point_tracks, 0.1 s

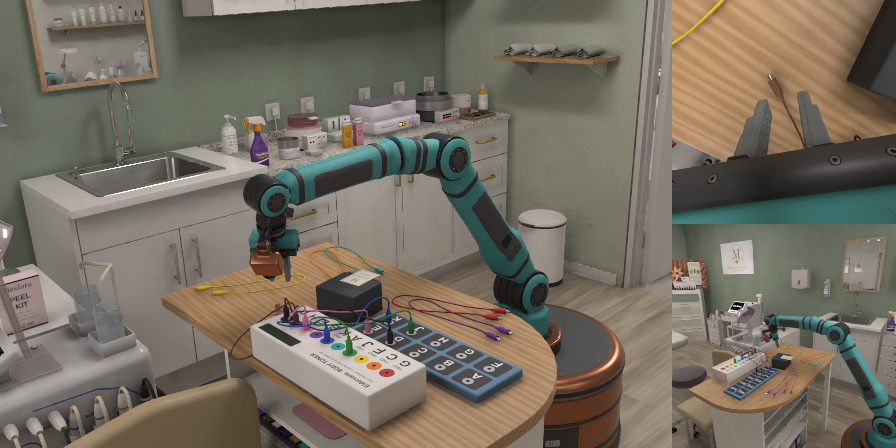R -136 125 1667, 9 85 52, 98 0 -17, 29. Base. Camera 740, -6 -95 -32
0: (271.9, 233.1, 1.604)
1: (269.3, 274.4, 1.671)
2: (288.6, 274.7, 1.663)
base: (0.000, 0.000, 0.000)

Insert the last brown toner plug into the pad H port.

0: (271.4, 242.4, 1.607)
1: (268.3, 279.7, 1.684)
2: (287.9, 279.3, 1.680)
